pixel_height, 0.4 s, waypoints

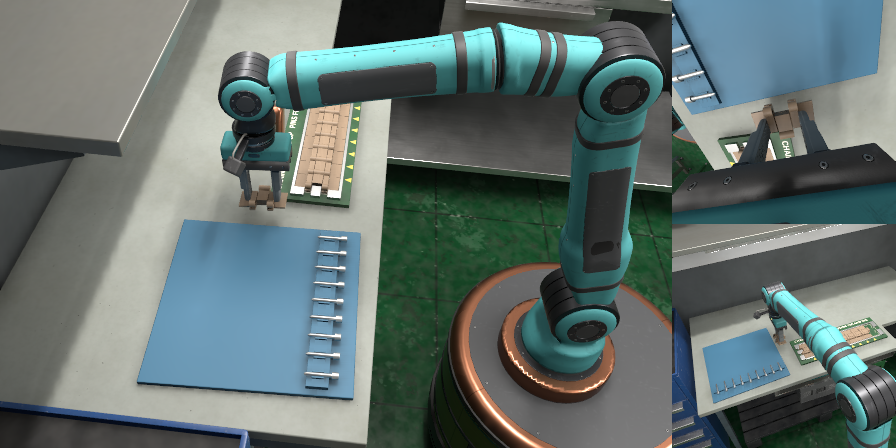R -89 832 841, 7 100 -1, -100 7 7, 40. Camera 896, 4 73 68, 100 -5 0

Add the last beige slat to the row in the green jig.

R294132065500501495461
